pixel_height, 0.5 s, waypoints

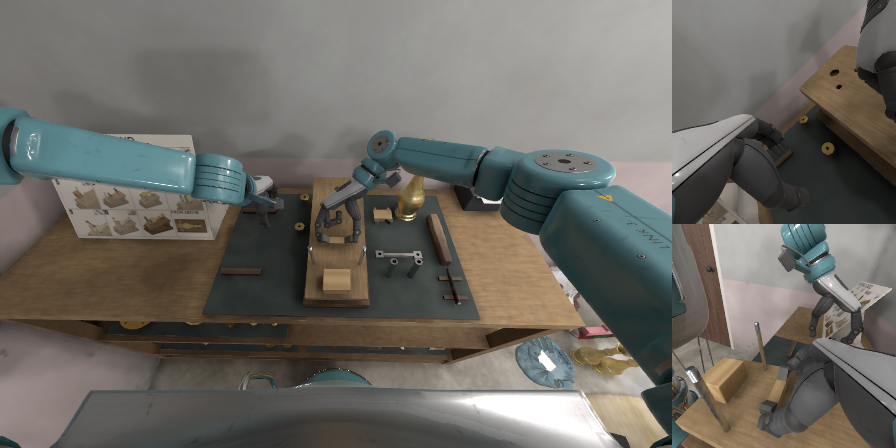R 4 440 303, -1 83 -56, -100 0 2, 45, tips 15 7 124, 15 89 125, 6 45 63. L -167 427 370, 0 100 0, -1 0 -100, 60, tips 15 -9 124, 24 -84 125, 6 -84 125. Base. Head 0 52. Camera 580, 0 79 61, 100 0 0

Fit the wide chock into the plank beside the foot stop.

R337238127500500500486t501503500i500495500m500500500 L269211153500500500499t500500500i500500500m500500500 B500500500
